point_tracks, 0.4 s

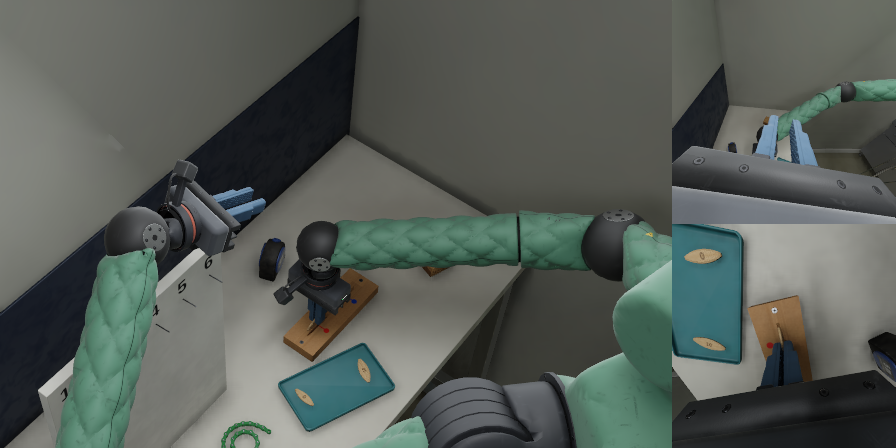R -35 172 2108, -5 64 77, -80 -49 36, 3. L -126 -34 1656, 69 -26 68, 67 59 -45, 18. Camera 1786, 5 -64 -77
0: (318.7, 276.0, 2.016)
1: (321.0, 317.6, 2.104)
2: (311.5, 311.4, 2.112)
10: (186.9, 221.3, 1.575)
11: (258.0, 207.6, 1.648)
12: (241.6, 192.7, 1.665)

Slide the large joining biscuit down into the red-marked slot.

0: (319.5, 280.1, 2.024)
1: (321.2, 321.1, 2.112)
2: (312.8, 315.6, 2.119)
10: (186.9, 221.2, 1.575)
11: (258.1, 207.7, 1.648)
12: (241.7, 192.7, 1.665)
